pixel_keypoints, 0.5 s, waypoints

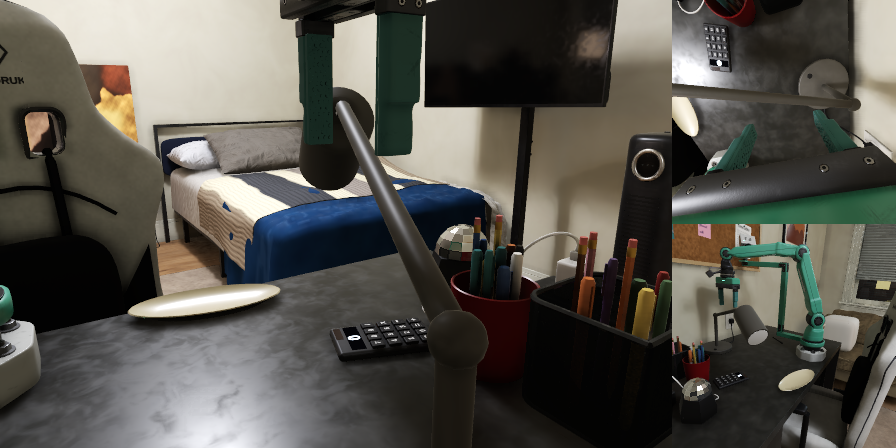R 10 -61 300, 1 97 26, 51 22 -83, 80. Camera 300, -2 -97 -25

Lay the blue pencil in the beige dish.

R613115756580333667627337812
